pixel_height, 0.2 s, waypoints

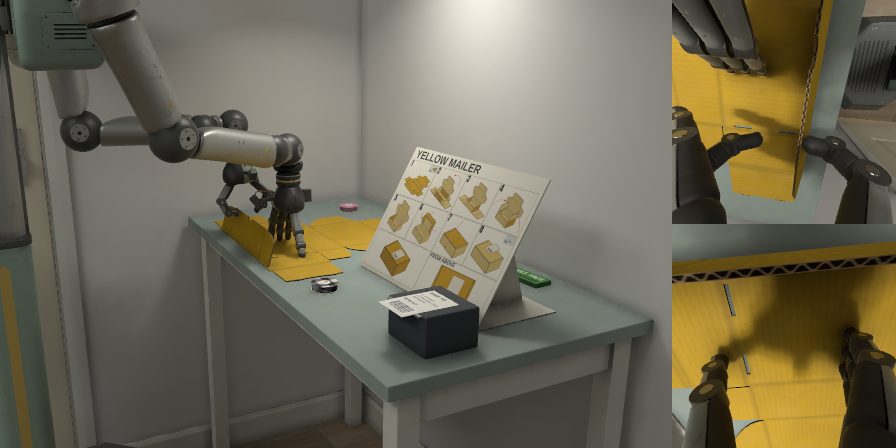R -115 508 1674, 1 100 1, -42 0 91, 126, tips 0 -76 145, 23 74 147, 0 74 146, -23 74 147. L -233 462 1776, 11 99 -1, -90 10 -43, 41, tips 0 29 128, 23 -101 131, 0 -30 131, -23 -101 131. Base. Camera 526, 0 27 96, 100 0 0

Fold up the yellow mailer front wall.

R289247005500499499491t500513504i500490504m500495502r500497501 L228200096503520501501t500502502i500497497m500500501r500497497 B500500500
